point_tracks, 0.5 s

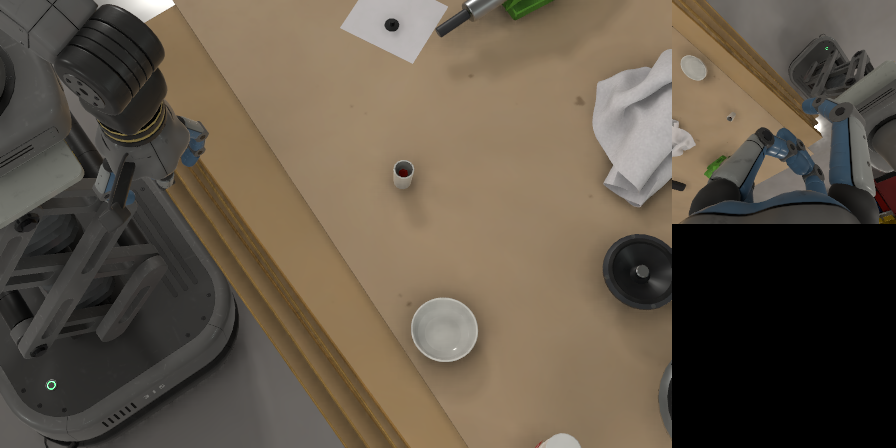R -178 -48 1029, 0 36 93, -57 -76 29, 0, tips 0 21 86, 35 0 123, 0 -1 108, -35 0 123. Camera 2084, 0 -36 -93
0: (134.4, 120.9, 0.917)
1: (161.9, 182.7, 1.026)
2: (151.4, 167.6, 1.032)
3: (0.000, 0.021, 0.086)
4: (0.035, 0.000, 0.123)
5: (0.000, -0.001, 0.108)
6: (-0.035, 0.000, 0.123)

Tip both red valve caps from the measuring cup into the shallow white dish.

0: (180.3, 102.6, 0.957)
1: (188.5, 175.6, 1.060)
2: (178.0, 161.5, 1.066)
3: (0.000, 0.024, 0.086)
5: (0.000, -0.013, 0.089)
